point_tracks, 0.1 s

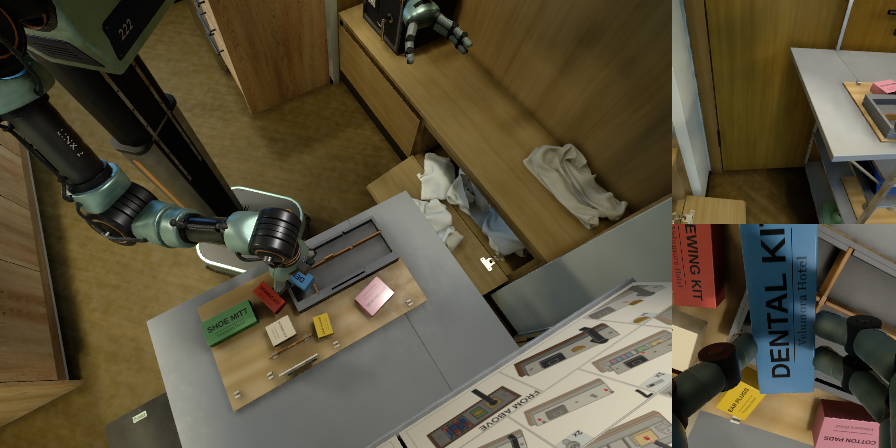R -89 112 741, 3 40 92, 56 -76 32, 30, tips 0 -24 145, 12 24 146, -12 24 147. L 246 -416 800, 32 93 -20, -94 29 -16, 126, tips 0 75 145, 12 -74 147, -12 -74 147. Base. Camera 830, -4 -40 -91
0: (286.6, 256.5, 0.631)
1: (288.4, 282.3, 0.733)
2: (301.9, 264.0, 0.749)
3: (0.000, -0.024, 0.145)
4: (0.012, 0.024, 0.146)
5: (-0.012, 0.024, 0.147)
10: (418.6, 10.7, 0.824)
11: (409.5, 56.9, 0.788)
12: (463.6, 44.2, 0.812)
13: (0.000, 0.075, 0.145)
14: (0.012, -0.074, 0.147)
15: (-0.012, -0.074, 0.147)
base: (0.000, 0.000, 0.000)

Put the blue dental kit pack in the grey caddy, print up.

0: (299.6, 242.6, 0.641)
1: (304.2, 268.3, 0.744)
2: (308.8, 253.7, 0.758)
3: (0.000, -0.010, 0.141)
4: (0.012, 0.013, 0.144)
5: (-0.012, 0.013, 0.144)
10: (418.5, 10.7, 0.824)
11: (409.5, 56.9, 0.788)
12: (463.6, 44.2, 0.812)
